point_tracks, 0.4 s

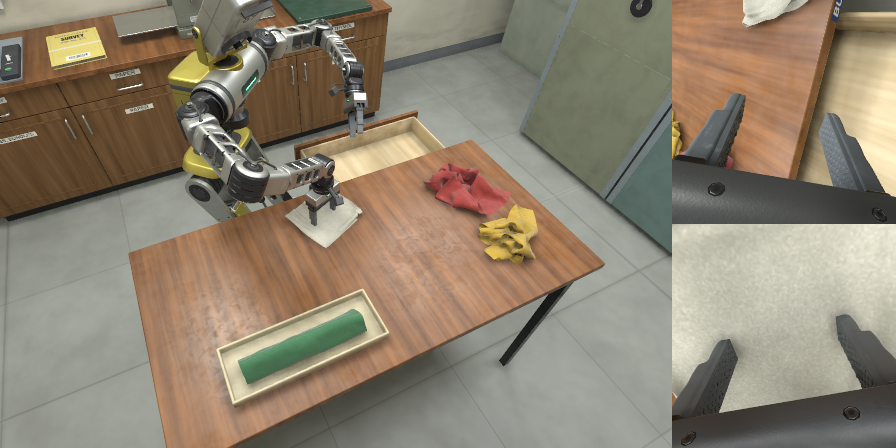R -41 -32 1380, 0 65 76, -66 57 -49, 80. L 71 -319 1462, 6 100 5, -31 -3 95, 61. Base. Camera 1845, 1 -65 -76
0: (321.7, 187.0, 1.289)
1: (332.7, 204.7, 1.405)
2: (311.9, 221.8, 1.356)
10: (353.4, 95.9, 1.456)
11: (351.4, 132.9, 1.500)
12: (359.6, 128.8, 1.423)
base: (0.000, 0.000, 0.000)

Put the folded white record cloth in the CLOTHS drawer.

0: (329.7, 182.8, 1.304)
1: (336.4, 199.0, 1.424)
2: (323.0, 219.2, 1.366)
10: (353.5, 95.9, 1.456)
11: (351.5, 133.0, 1.500)
12: (359.7, 128.8, 1.424)
